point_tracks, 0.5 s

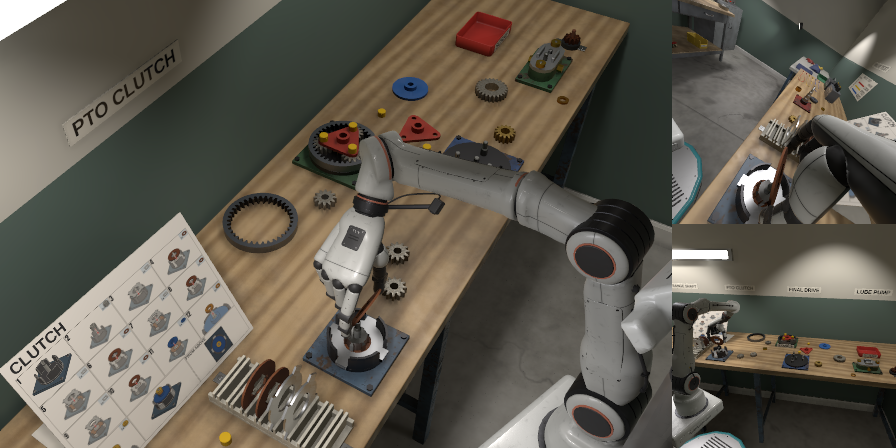R 49 159 1392, 7 73 68, -53 61 -59, 68, tips 21 5 177, 21 125 178, 9 63 94, -14 59 84, -31 58 76. Base. Camera 1275, 0 -68 -73
0: (358.4, 263.2, 1.309)
1: (372.9, 291.6, 1.418)
2: (349.0, 323.1, 1.365)
3: (0.021, 0.005, 0.177)
4: (0.021, 0.125, 0.178)
5: (0.009, 0.063, 0.094)
6: (-0.014, 0.059, 0.084)
7: (-0.031, 0.058, 0.076)
base: (0.000, 0.000, 0.000)

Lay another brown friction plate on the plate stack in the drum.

0: (366.8, 271.7, 1.311)
1: (378.9, 302.1, 1.415)
2: (359.5, 328.3, 1.372)
3: (0.022, 0.010, 0.178)
4: (0.022, 0.120, 0.179)
6: (-0.015, 0.059, 0.084)
7: (-0.030, 0.058, 0.076)
